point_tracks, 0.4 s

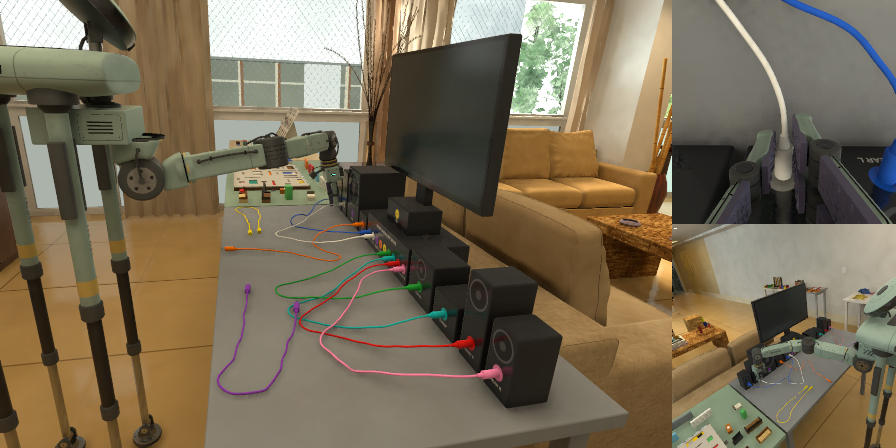R -2 -88 1633, 15 93 35, -23 -31 92, 12. Base. Camera 487, 4 -95 -32
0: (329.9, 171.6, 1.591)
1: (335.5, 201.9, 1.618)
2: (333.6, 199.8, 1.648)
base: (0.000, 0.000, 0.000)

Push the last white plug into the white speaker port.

0: (332.8, 171.7, 1.593)
1: (338.2, 201.5, 1.626)
2: (337.0, 200.1, 1.645)
